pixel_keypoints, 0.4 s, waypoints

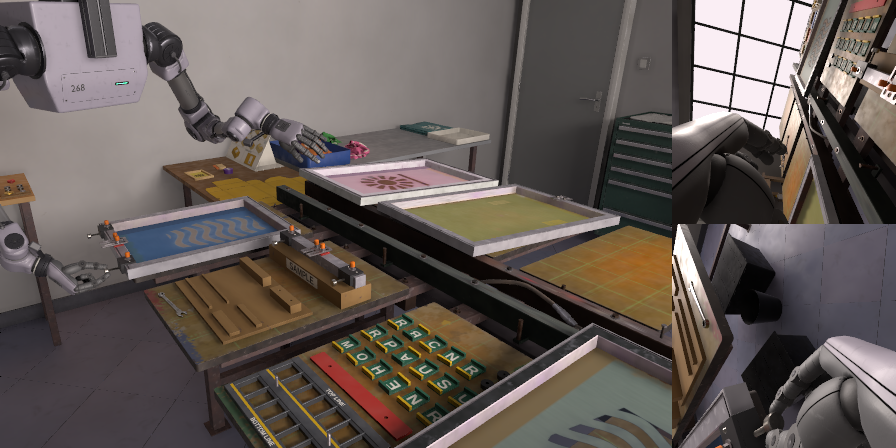R -648 134 1461, 84 -21 50, 35 92 -19, 3, tips 13 33 124, 21 59 126, 5 44 65, -12 41 58, -27 39 53. L -80 -195 1557, 65 62 44, -52 -6 85, 96, tips 15 12 123, 26 -105 124, 5 -106 125, -16 -106 122, -40 -102 103. Base. Camera 668, 0 -93 -36

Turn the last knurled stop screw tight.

R221586502268566498270573505t503513496i499486495m500501497r500501498l500501498 L444359500
